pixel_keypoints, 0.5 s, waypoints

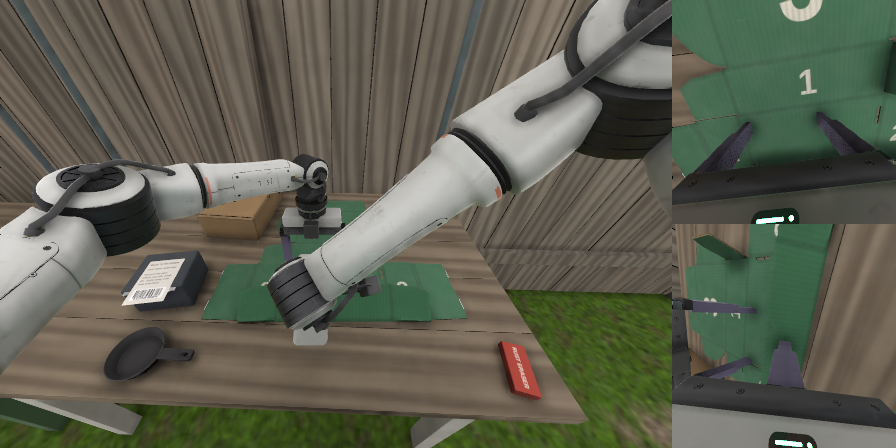R -37 166 487, 0 35 93, 0 93 -35, 0. L -53 113 592, 0 85 53, 100 0 0, 120. Base. Camera 472, 0 -78 -62

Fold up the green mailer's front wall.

R478609524483607517483622517 L476513511506570507452569507 B500500500
